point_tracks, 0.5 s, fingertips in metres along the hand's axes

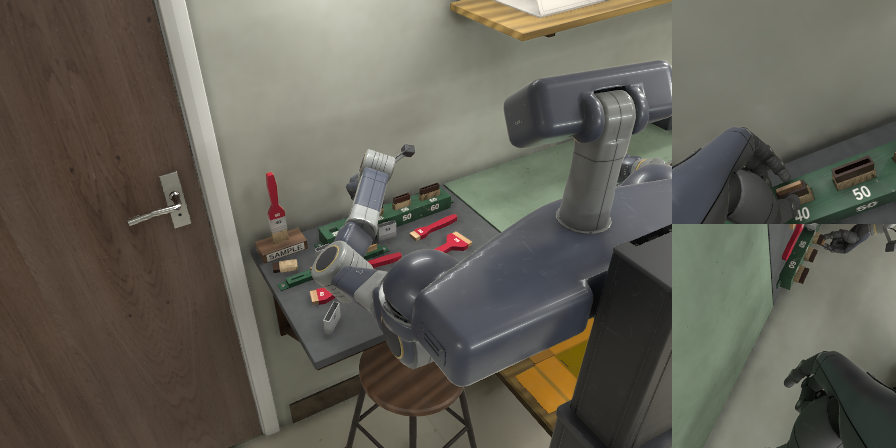R 673 -146 1482, 16 -28 95, -99 -2 16, 49, tips 15 3 124, 15 90 126, 6 44 74, -10 41 66, -21 39 60. L 103 -59 1518, 28 65 71, 52 52 -68, 6, tips 15 -32 124, 15 -63 125, 7 -43 70, -10 -41 62, -22 -40 56. Base. Camera 959, -7 -80 -60
0: (612.3, 175.5, 1.369)
1: (613.0, 165.8, 1.477)
2: (584.4, 165.7, 1.488)
3 thumb: (0.015, 0.003, 0.124)
4 index: (0.015, 0.090, 0.126)
5 middle: (0.006, 0.044, 0.074)
6 ring: (-0.010, 0.041, 0.066)
7 little: (-0.021, 0.039, 0.060)
10: (363.1, 167.5, 1.434)
11: (377.2, 202.8, 1.510)
12: (371.6, 197.9, 1.527)
13 thumb: (0.015, -0.032, 0.124)
14 index: (0.015, -0.063, 0.125)
15 middle: (0.007, -0.043, 0.070)
16 ring: (-0.010, -0.041, 0.062)
17 little: (-0.022, -0.040, 0.056)
base: (0.000, 0.000, 0.000)

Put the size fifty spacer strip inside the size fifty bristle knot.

0: (612.3, 175.6, 1.369)
1: (613.1, 165.9, 1.477)
2: (584.3, 165.8, 1.488)
3 thumb: (0.014, 0.003, 0.124)
5 middle: (0.006, 0.044, 0.075)
6 ring: (-0.010, 0.041, 0.065)
10: (355.3, 169.8, 1.383)
11: (374.1, 204.7, 1.458)
12: (368.5, 199.5, 1.477)
13 thumb: (0.015, -0.031, 0.124)
14 index: (0.015, -0.062, 0.125)
15 middle: (0.007, -0.043, 0.073)
16 ring: (-0.010, -0.041, 0.065)
17 little: (-0.021, -0.040, 0.059)
